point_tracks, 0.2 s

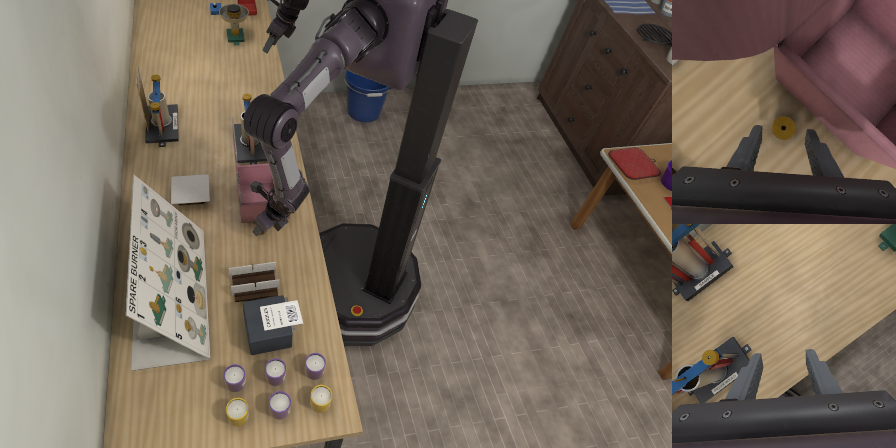R -225 -612 1840, -48 47 74, 35 -67 65, 50. L -217 7 1615, -40 35 85, 64 -56 53, 50. Base. Camera 2105, 9 -63 -77
0: (283.6, 17.7, 1.751)
1: (264.8, 48.7, 1.817)
2: (273.5, 39.4, 1.863)
10: (274.9, 210.7, 1.513)
11: (270.8, 218.9, 1.634)
12: (254.4, 231.9, 1.597)
base: (0.000, 0.000, 0.000)

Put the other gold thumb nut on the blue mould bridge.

0: (283.6, 17.7, 1.751)
1: (264.7, 48.7, 1.817)
2: (273.5, 39.5, 1.863)
10: (272.8, 213.5, 1.531)
11: (265.3, 224.3, 1.643)
12: (256.4, 231.5, 1.622)
